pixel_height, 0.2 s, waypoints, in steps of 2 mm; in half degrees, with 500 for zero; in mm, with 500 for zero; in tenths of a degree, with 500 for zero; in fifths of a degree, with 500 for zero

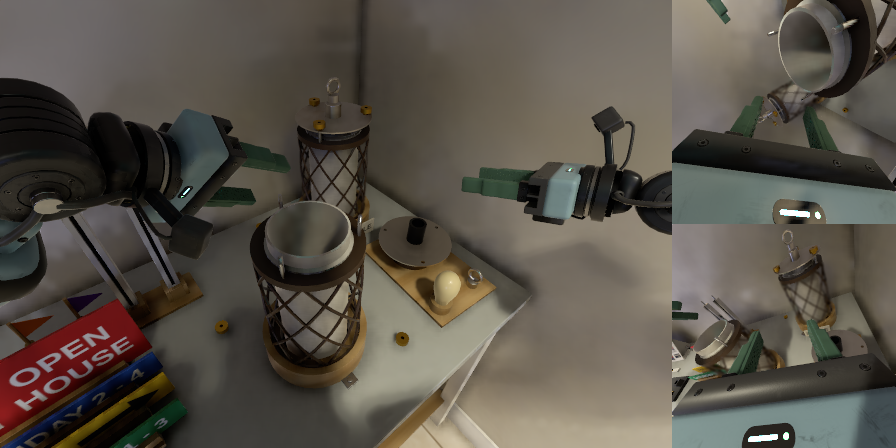R 214 269 409, -76 26 60, 65 23 73, 62. L -90 219 330, 54 54 65, -71 70 1, 58. Base. Head -12 41. Camera 1356, 0 66 75, 100 0 0

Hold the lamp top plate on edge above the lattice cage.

R472190528485500488500 L258177571499496482500 B500500500
